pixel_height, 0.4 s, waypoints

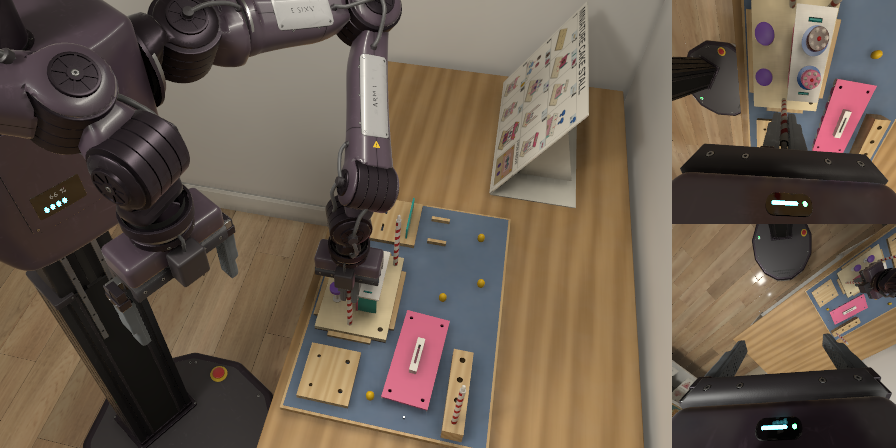R -176 594 402, 0 100 0, 70 0 72, 110. L 4 990 674, 0 100 0, 97 0 -24, 9. Base. Camera 1114, -2 76 65, 100 2 0

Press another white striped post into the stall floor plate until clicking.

R185297520 L349295117500500500491 B500500500
